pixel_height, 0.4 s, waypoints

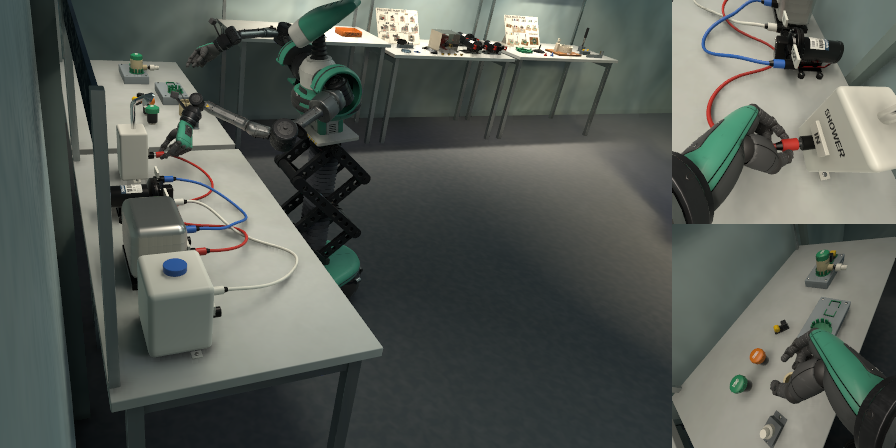R -540 694 2583, -44 61 -65, -67 26 70, 21, tips 15 22 125, 15 72 125, 6 44 74, -10 40 66, -22 39 59. L -501 843 1937, -69 70 -16, -48 -29 83, 5, tips 13 -34 124, 16 -64 126, 7 -45 62, -10 -43 55, -22 -42 50. Base. Camera 918, 6 47 88, 99 -13 0

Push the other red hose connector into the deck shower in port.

R190064224500500500501t500500500i500500501m500500500r500500499l500500500 L157152074474500489495t506465483i506538481m500500501r500500500l500500501
